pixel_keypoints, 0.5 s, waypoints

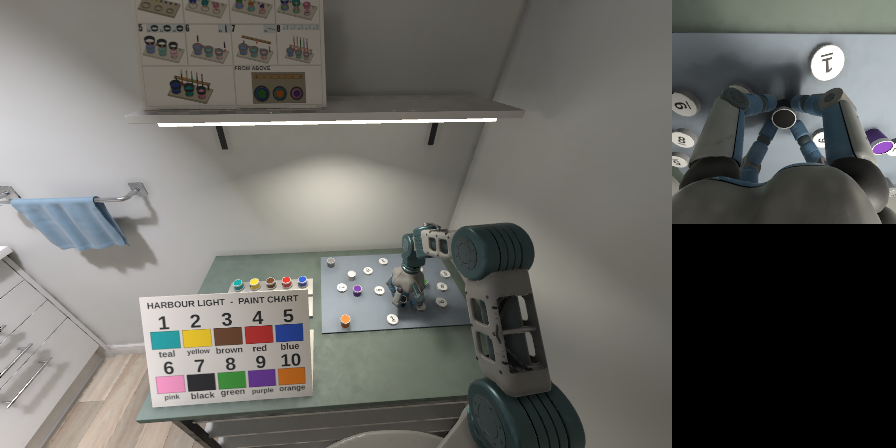R 241 271 865, 0 81 59, -75 -39 53, 33, tips 0 -27 157, 26 0 157, 0 26 157, -26 0 157. Base. Camera 1566, 0 -81 -59

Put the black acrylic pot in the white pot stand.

R571571484569608493561601480t500509497i488500495m500487495r513500495 B500500500
